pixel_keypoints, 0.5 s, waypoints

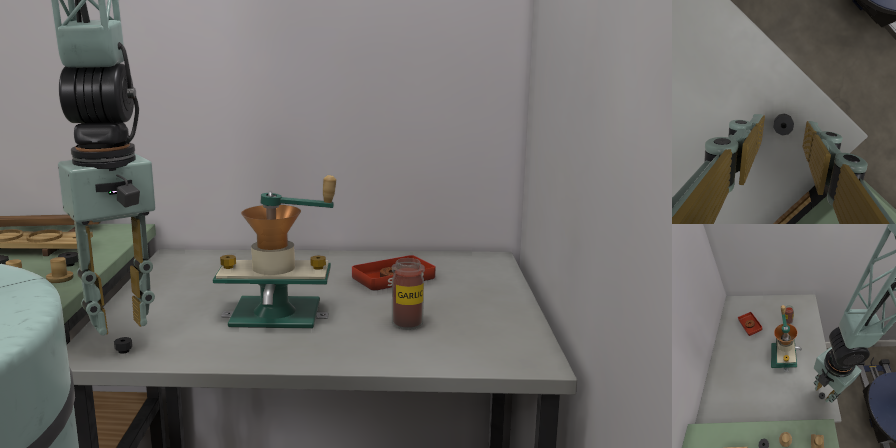R -336 138 1171, 1 96 28, -85 16 -50, 48. Base. Camera 512, -1 -96 -27

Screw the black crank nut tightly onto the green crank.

R280555509308655508266670509 B500500500
